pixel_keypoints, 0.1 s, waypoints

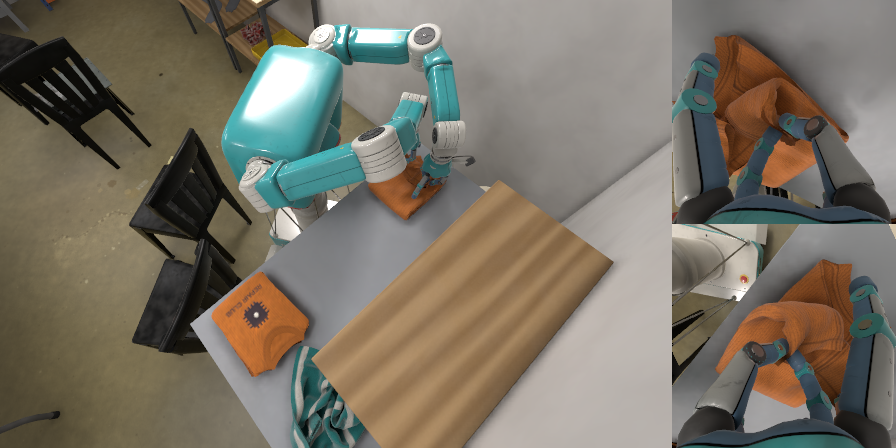R 218 -219 1053, 6 45 89, 65 66 -37, 0, tips 0 -1 122, 76 0 122, 0 12 121, -76 0 122. L 298 -133 1008, 5 44 90, 66 66 -36, 1, tips 0 3 123, 75 0 122, 0 -11 122, -76 0 122. Base. Camera 949, -7 -42 -90

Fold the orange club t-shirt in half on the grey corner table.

R566352442558389451564397447t500527476i500500500m500465469r500500500 L599393439592433448589430445t500473475i500500500m500536467r500500500 B500500500
